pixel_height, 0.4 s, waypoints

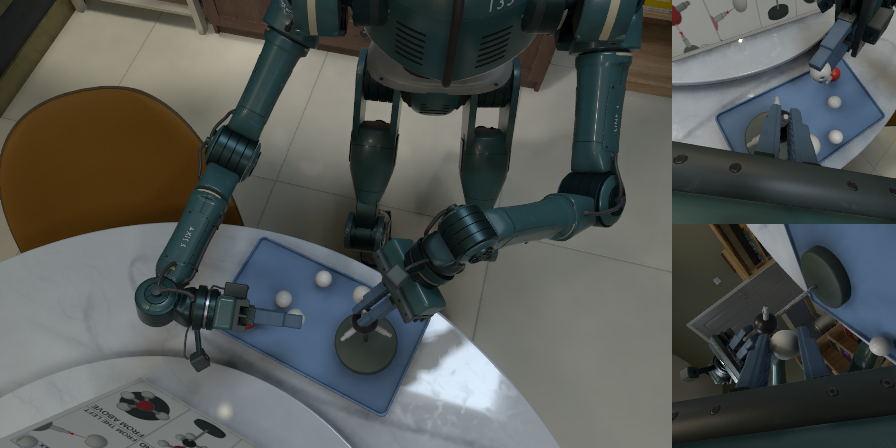R -120 836 261, 96 29 -7, -24 90 37, 29. L -6 792 255, -66 70 -27, -37 1 93, 9. Base. Camera 967, -5 89 46, 100 6 0

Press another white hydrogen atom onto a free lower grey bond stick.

R306331125525505473471 L363313174500500500491 B500500500
